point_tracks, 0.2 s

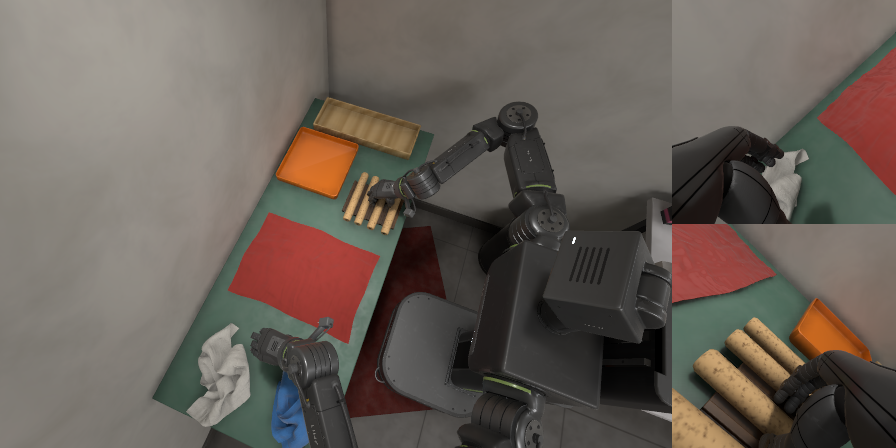R 140 -63 1062, 1 39 92, -93 -34 15, 29, tips 12 19 105, 18 60 105, 3 60 105, -11 60 102, -23 62 92. L -126 268 757, -1 40 92, 93 34 -14, 81, tips 13 10 103, 18 -89 104, 3 -90 105, -11 -90 102, -24 -88 86. Base. Camera 1783, -1 -39 -92
0: (383.9, 184.4, 0.952)
1: (386.4, 205.6, 1.058)
2: (371.9, 200.6, 1.066)
3: (0.012, 0.019, 0.105)
4: (0.018, 0.060, 0.105)
5: (0.003, 0.060, 0.105)
6: (-0.011, 0.060, 0.102)
7: (-0.023, 0.062, 0.092)
10: (270.4, 336.8, 0.647)
11: (299.8, 349.7, 0.750)
12: (259.5, 332.7, 0.764)
13: (0.013, 0.010, 0.103)
14: (0.018, -0.089, 0.104)
15: (0.003, -0.090, 0.105)
16: (-0.011, -0.090, 0.102)
17: (-0.024, -0.088, 0.086)
base: (0.000, 0.000, 0.000)

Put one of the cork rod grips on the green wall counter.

0: (383.8, 184.9, 0.953)
1: (386.3, 206.1, 1.059)
2: (371.8, 201.1, 1.067)
10: (270.4, 336.7, 0.647)
11: (299.8, 349.6, 0.750)
12: (259.5, 332.6, 0.764)
